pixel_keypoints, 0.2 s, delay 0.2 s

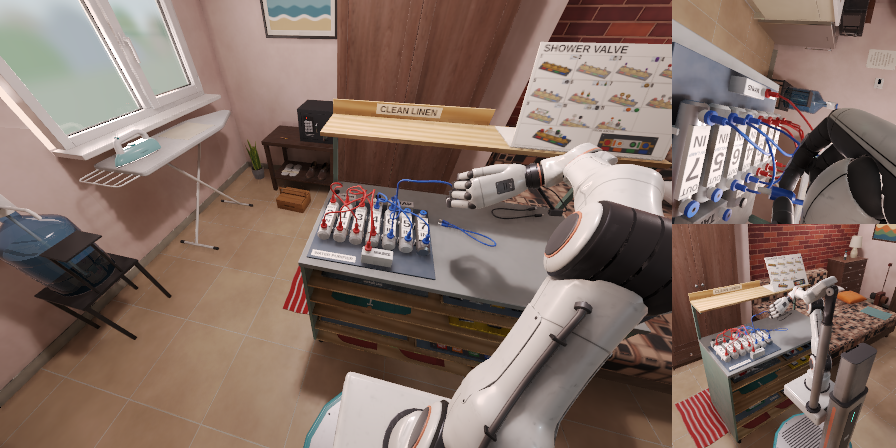R 388 -94 741, -27 -11 96, -91 36 -22, 0, tips 24 51 154, 26 79 156, 9 64 89, -14 61 80, -31 60 72. Base. Head 14 43. Camera 1541, 0 -73 -69

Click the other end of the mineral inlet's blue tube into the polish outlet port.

R633462655606459627601461625t504525486i504477485m500499501r500500500l501500500 B500500500
